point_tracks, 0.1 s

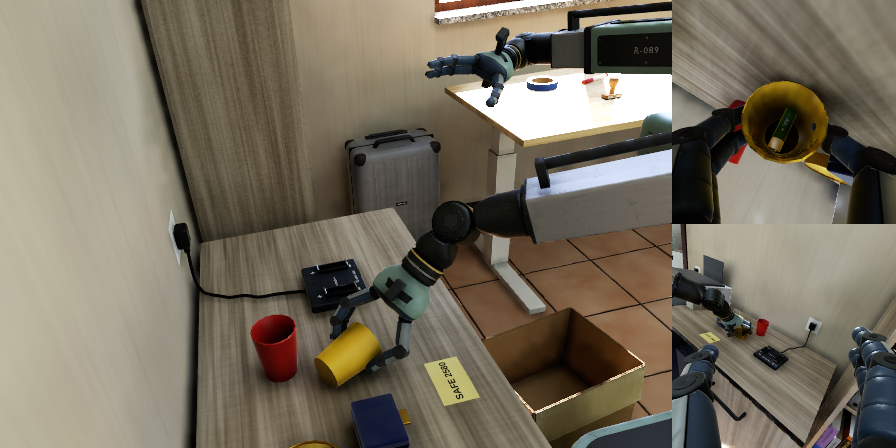R 253 -281 1082, -71 46 -53, -69 -56 45, 126, tips 0 -75 146, 12 74 147, -12 74 147. L 33 191 833, -59 78 20, 67 61 -42, 55, tips 0 36 145, 12 -37 147, -12 -36 147. Camera 621, -9 -86 -50
0: (493.8, 65.2, 1.145)
1: (490.4, 100.2, 1.050)
2: (432.5, 67.9, 1.115)
3: (0.000, -0.075, 0.146)
4: (0.012, 0.074, 0.147)
5: (-0.012, 0.074, 0.147)
10: (403.8, 287.4, 0.809)
11: (373.1, 363.5, 0.817)
12: (339.8, 329.0, 0.849)
13: (0.000, 0.036, 0.145)
14: (0.012, -0.037, 0.147)
15: (-0.012, -0.036, 0.147)

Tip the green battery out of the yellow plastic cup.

0: (493.7, 65.2, 1.145)
1: (490.4, 100.3, 1.049)
2: (432.4, 67.9, 1.115)
10: (403.6, 288.1, 0.809)
11: (373.9, 365.3, 0.816)
12: (338.6, 328.7, 0.850)
13: (0.000, 0.040, 0.145)
14: (0.012, -0.040, 0.147)
15: (-0.012, -0.039, 0.147)
